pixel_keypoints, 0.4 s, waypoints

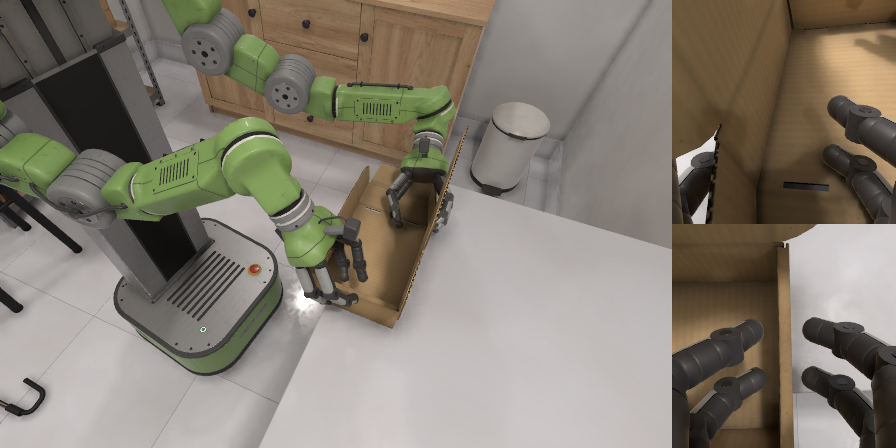R 17 96 590, 47 71 53, -40 71 -59, 24, tips 18 -20 146, 18 20 146, -18 20 146, -18 -20 146. L 157 -6 727, -19 95 -24, -95 -11 30, 54, tips 18 35 147, 18 -35 146, -18 -35 147, -18 35 146. Base. Camera 1383, 2 -61 -79

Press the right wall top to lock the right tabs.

R487554591544607533535644525t500500500i500500500m500500500r500500500 L584420518561501518591505524t500500500i500505500m500500500r500510502 B500500500
